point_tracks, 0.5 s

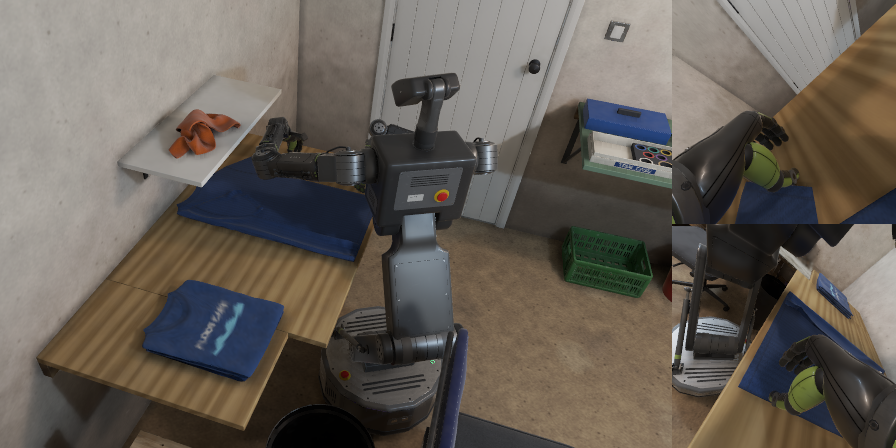R 124 -143 2128, -6 78 62, -33 57 -75, 41, tips 15 19 125, 21 75 126, 4 75 125, -13 75 122, -28 77 109. L -172 -286 2291, -6 72 69, -41 61 -68, 44, tips 15 -17 124, 21 -76 125, 4 -77 126, -13 -77 121, -28 -79 109. Base. Camera 1327, 7 -76 -65
0: (370.7, 159.0, 2.054)
1: (369.7, 181.7, 2.151)
2: (365.1, 189.9, 2.105)
3: (0.015, 0.019, 0.125)
4: (0.021, 0.075, 0.126)
5: (0.004, 0.075, 0.125)
6: (-0.013, 0.075, 0.122)
7: (-0.028, 0.077, 0.109)
10: (293.5, 129.2, 2.208)
11: (289.6, 157.8, 2.269)
12: (296.9, 149.6, 2.313)
13: (0.015, -0.017, 0.124)
14: (0.021, -0.076, 0.125)
15: (0.004, -0.077, 0.126)
16: (-0.013, -0.077, 0.121)
17: (-0.028, -0.079, 0.109)
base: (0.000, 0.000, 0.000)

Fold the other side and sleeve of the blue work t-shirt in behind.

0: (368.6, 163.3, 2.065)
1: (367.3, 185.5, 2.163)
2: (363.1, 193.8, 2.117)
7: (-0.028, 0.076, 0.109)
10: (274.5, 127.8, 2.222)
11: (270.6, 156.3, 2.280)
12: (276.3, 148.0, 2.326)
15: (0.004, -0.076, 0.126)
17: (-0.027, -0.080, 0.109)
